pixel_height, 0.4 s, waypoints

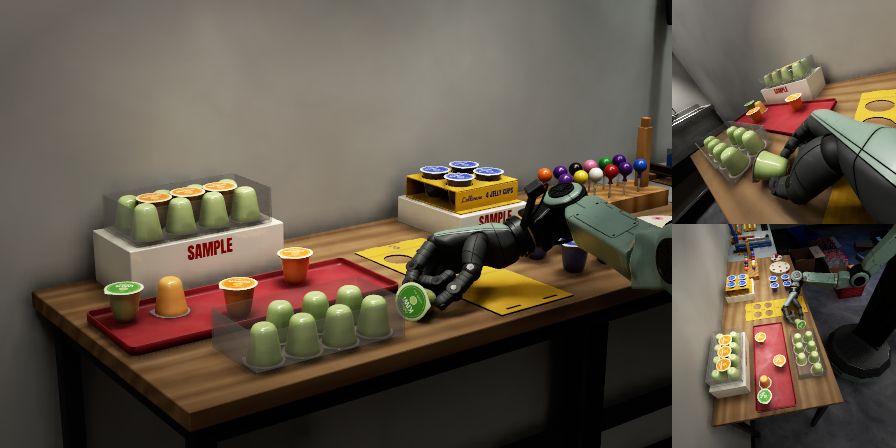R 133 564 1557, -50 52 -70, -81 0 58, 18, tips 20 31 149, 20 83 150, 8 52 89, -13 48 79. Camera 588, 0 28 96, 100 1 0

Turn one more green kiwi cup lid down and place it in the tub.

R427289033500500500484t501509498i501491498m500500496r500500496
